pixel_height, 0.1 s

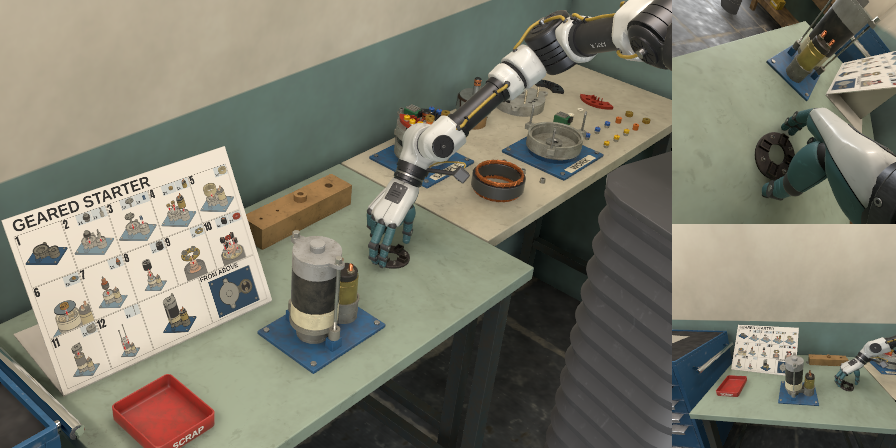R 169 1085 1544, 0 100 0, -60 0 -80, 84, tips 15 -3 124, 24 96 125, 7 96 125, -10 40 66, -22 39 60. Base. Camera 1107, 3 56 83, 100 -5 0

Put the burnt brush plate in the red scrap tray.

R392250017500500500499t500500500i500500500m500500500r500500500l500500500 B500500500
